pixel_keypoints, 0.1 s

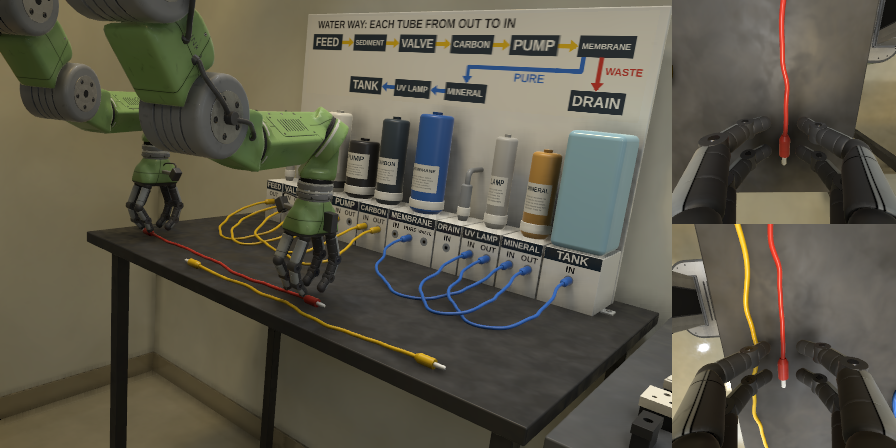R -53 102 1010, -11 97 23, 68 -9 73, 28, tips 18 -22 146, 18 22 147, -18 22 147, -18 -22 146. L -410 -1 1329, -7 98 19, -68 9 -73, 28, tips 19 22 147, 18 -22 147, -18 -22 147, -18 22 147. Base. Camera 351, 9 -97 -21

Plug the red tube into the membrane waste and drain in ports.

R474492501456597500478589503t500500500i500500499m500500500r500500500 L319424500308505499330501502t500501500i500500500m500500500r500500500 B500500500
